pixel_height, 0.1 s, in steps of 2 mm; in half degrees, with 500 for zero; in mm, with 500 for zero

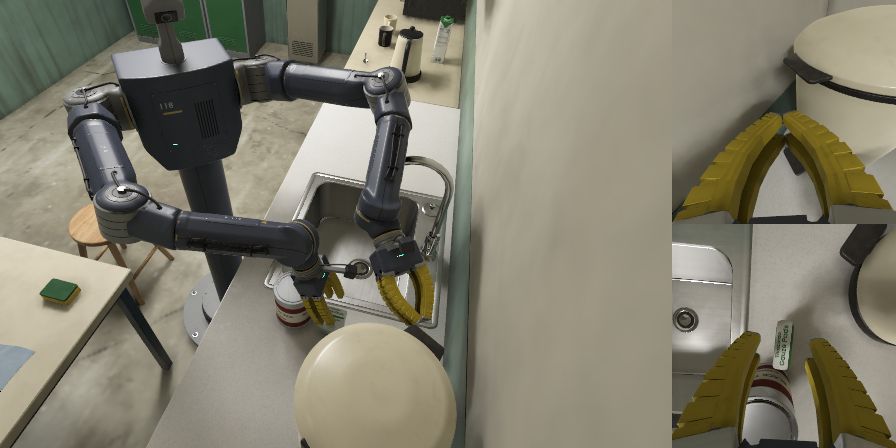R 29 868 506, 35 93 -10, -27 0 -96, 60. L 193 682 373, 32 39 -86, -94 0 -35, 0. Camera 1897, 4 74 67, 100 -5 0

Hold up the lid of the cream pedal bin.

R331313499501499505499 L422333606500500500501
